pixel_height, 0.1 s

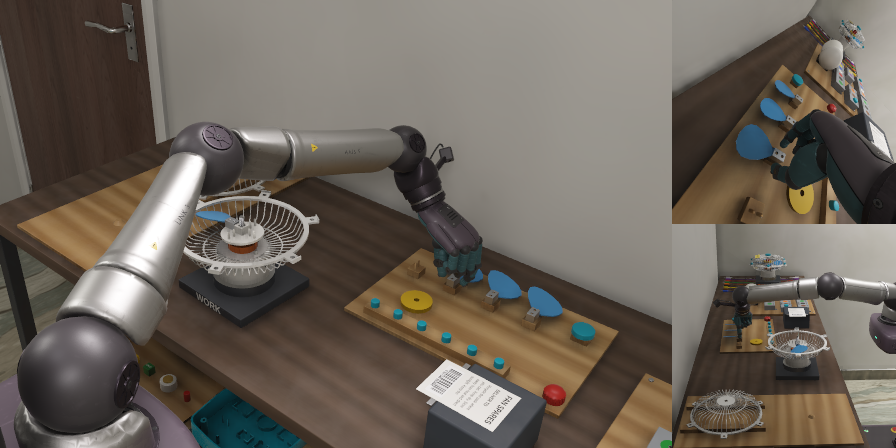R 223 710 1015, 0 100 0, 79 0 -61, 14, tips 15 26 125, 15 67 126, 6 43 74, -10 40 66, -21 39 60. Base. Camera 751, 2 52 86, 100 -3 0

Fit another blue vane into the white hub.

R453276037500500500500t500500500i500500500m500500500r500500500l500500500 B500500500
